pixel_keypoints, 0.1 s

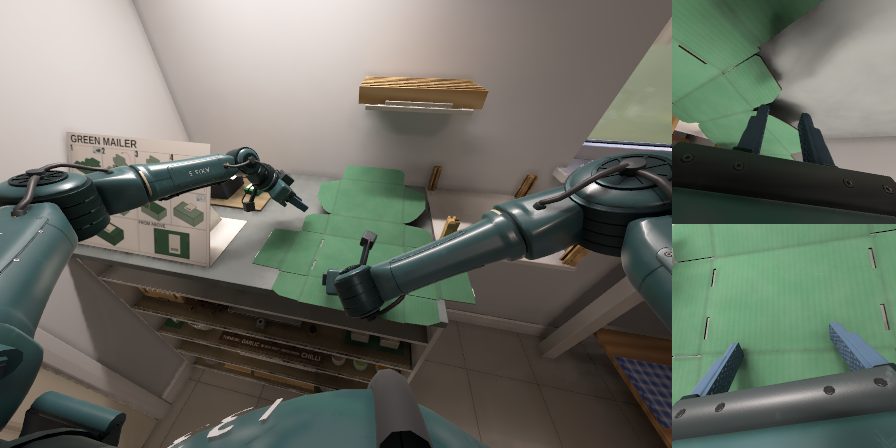R 43 127 538, 4 15 99, 100 4 -5, 103. L -107 -61 689, 53 40 75, -51 -55 66, 36. Base. Head 12 40. Camera 460, 0 -77 -64

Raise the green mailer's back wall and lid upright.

R518607471488595477545599475 L434436500 B500500500
